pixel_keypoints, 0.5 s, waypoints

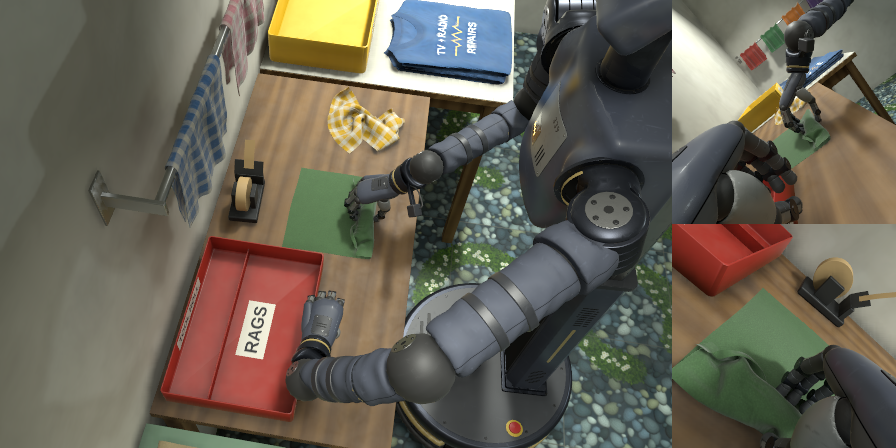R 74 -19 1565, -9 54 84, -99 -12 -3, 36, tips 16 22 124, 21 74 125, 4 73 125, -13 69 122, -28 69 109. L -4 188 1343, 7 6 100, -20 98 -5, 11, tips 15 -34 124, 21 -60 125, 4 -60 125, -12 -60 121, -28 -63 110. Base. Camera 2099, 3 -54 -84

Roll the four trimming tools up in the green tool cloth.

R535444500538488500521486500t500506499i500496499m500498499r500498500l500500500 L493641500496647500499621500t500500500i500500500m500500500r500500500l500500500
